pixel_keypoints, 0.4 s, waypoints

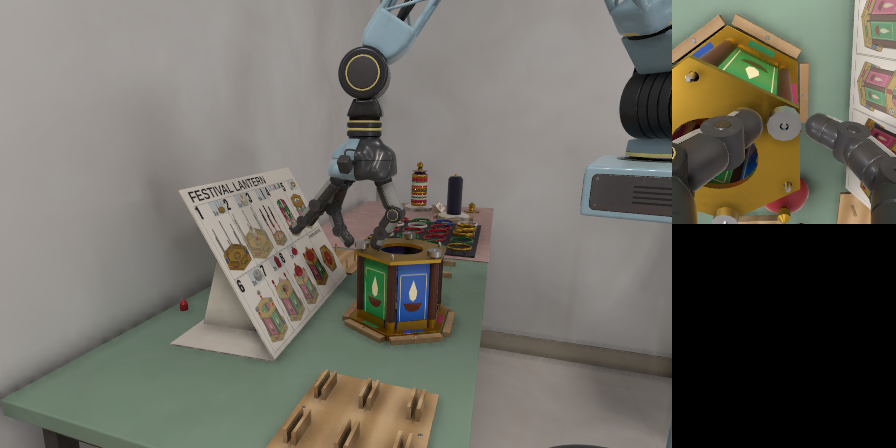R 47 22 787, -1 97 22, -90 -10 42, 31, tips 0 -28 176, 30 121 160, 0 26 178, -30 124 157. Camera 357, 0 -98 -21

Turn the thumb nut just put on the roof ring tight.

R526417501536514525513518476t500500499i500505496m500500500r500500500
